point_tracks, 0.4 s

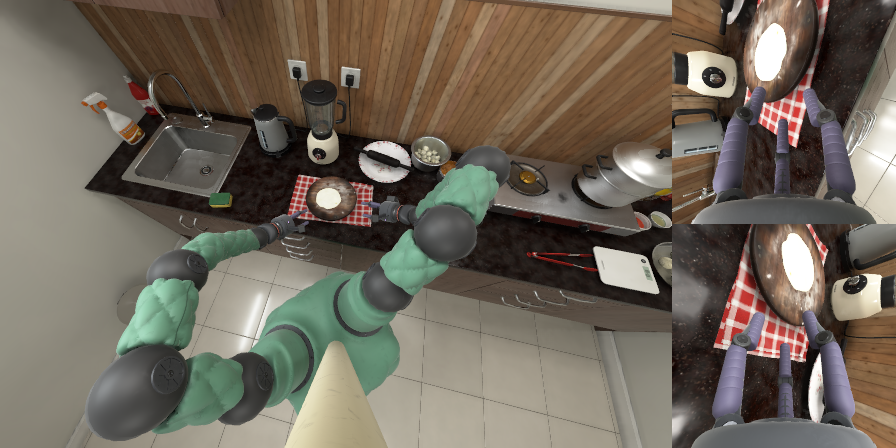R 136 -70 990, -70 -17 69, -47 -61 -63, 50. L -145 -32 973, 55 -34 77, 47 88 6, 50. Camera 972, 0 -41 -91
0: (389.5, 210.8, 0.907)
1: (368.8, 212.4, 1.012)
2: (362.7, 201.9, 0.968)
10: (281.5, 225.4, 0.882)
11: (305.4, 222.8, 0.976)
12: (297.7, 208.6, 0.971)

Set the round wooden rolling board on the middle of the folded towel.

0: (395.8, 208.0, 0.868)
1: (373.6, 210.1, 0.973)
2: (367.4, 199.0, 0.929)
10: (275.9, 224.0, 0.841)
11: (301.5, 221.9, 0.935)
12: (293.6, 207.0, 0.931)
